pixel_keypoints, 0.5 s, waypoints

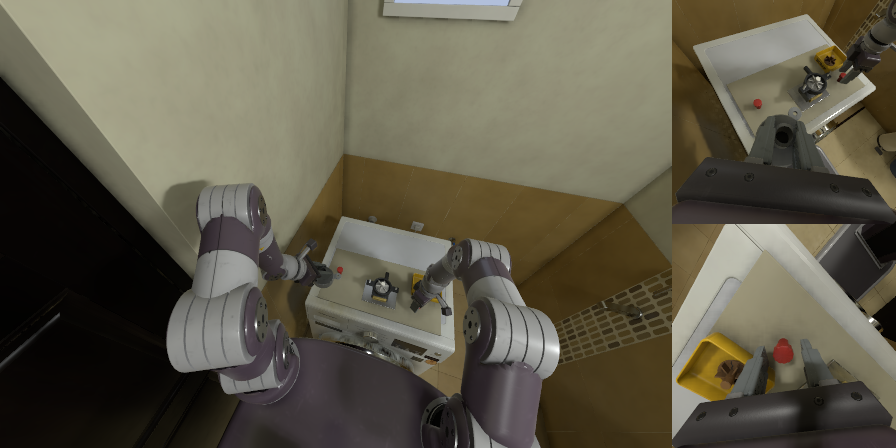R 328 318 886, -1 68 73, -83 40 -39, 46. L -40 164 771, 58 23 78, 53 62 -58, 27. Base. Camera 916, 0 -68 -74

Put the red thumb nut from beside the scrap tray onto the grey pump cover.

R591599505583618495579621516 L498560560522578541518565535
